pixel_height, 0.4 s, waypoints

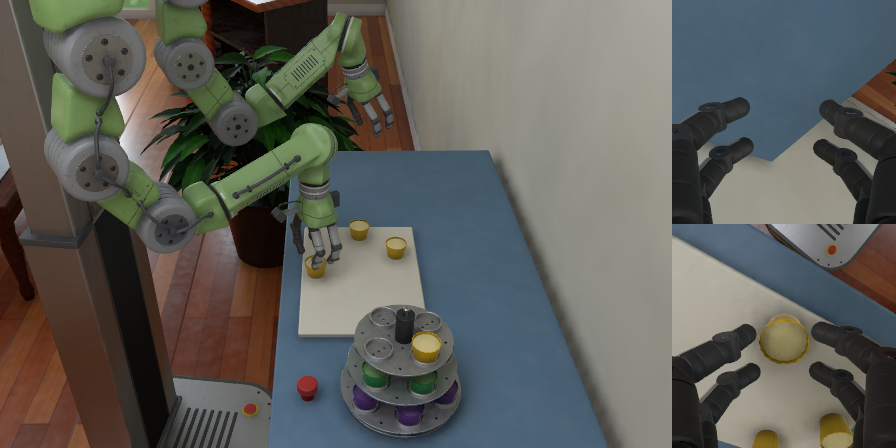R -41 853 1100, 0 100 0, -51 0 86, 42, tips 18 -29 146, 18 29 146, -18 29 146, -18 -29 146. L 92 747 1486, 29 94 18, -53 0 85, 54, tips 19 35 146, 18 -35 147, -18 -34 146, -18 34 146. Base. Camera 919, 0 58 82, 100 0 0

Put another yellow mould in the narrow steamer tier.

R315262042500500500501t500499500i500500500m500500500r500500500 L373121172t500501500i500501500m500501500r500500500
